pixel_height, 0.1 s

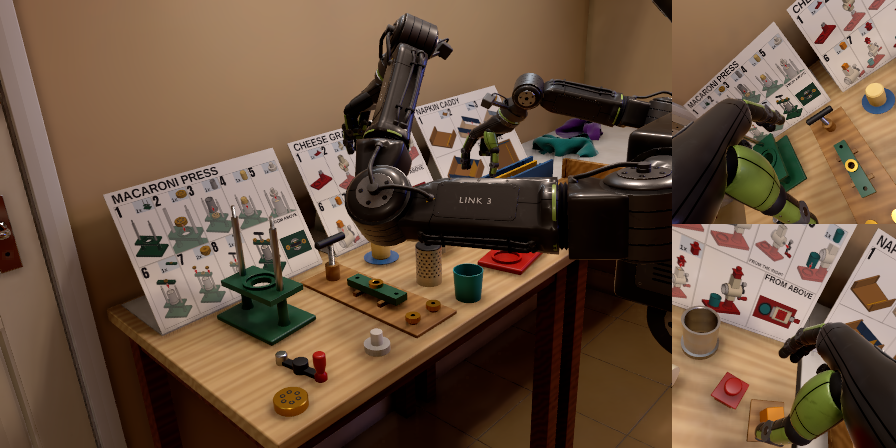R 320 442 1442, -15 98 -10, -51 1 86, 76, tips 15 1 124, 23 90 125, 6 94 125, -10 40 66, -22 39 60. L 53 281 1072, 0 100 0, 69 0 -73, 96, tips 15 12 123, 23 -106 124, 6 -106 125, -10 -40 66, -22 -39 60. Base. Camera 611, -3 36 93, 100 8 0

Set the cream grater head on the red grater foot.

R465170175500500500493t500505500i501497500m500495500r500500500l500500500 L376149330500500500500t500500500i499500500m500500500r500500500l500500500
